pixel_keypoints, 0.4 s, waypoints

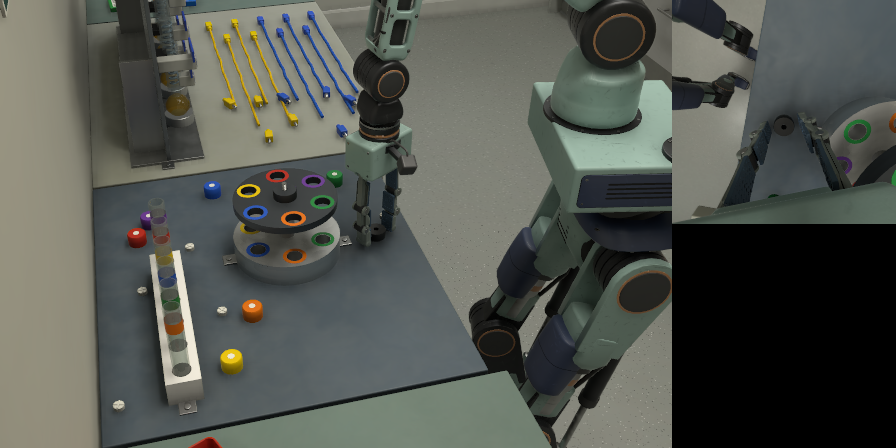R 69 3 1384, 1 80 59, -71 42 -56, 48. Camera 853, -1 -80 -59

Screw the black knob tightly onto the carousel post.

R541412500545497491534506509
